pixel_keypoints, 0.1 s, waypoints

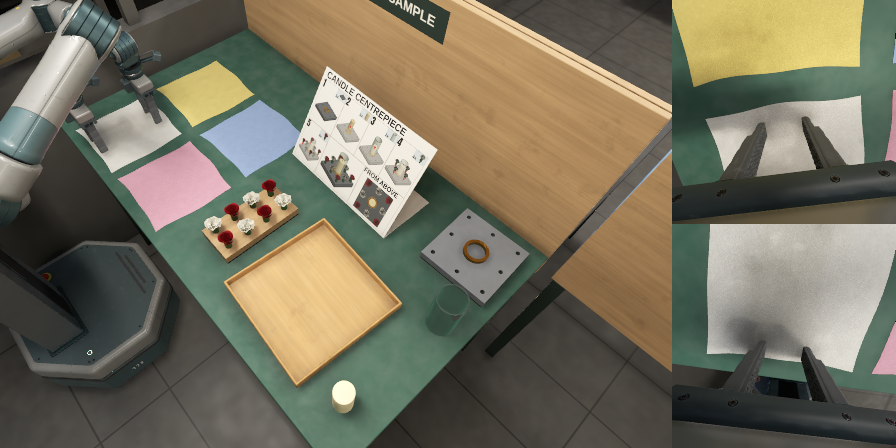R -766 -261 1416, -1 55 84, 68 62 -40, 57. L -622 -372 1490, -1 54 84, 68 62 -39, 57. Base. Camera 1078, 1 -54 -84

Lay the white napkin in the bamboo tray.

R246337500258368500269388500 L304293501323344500311326500 B500500500
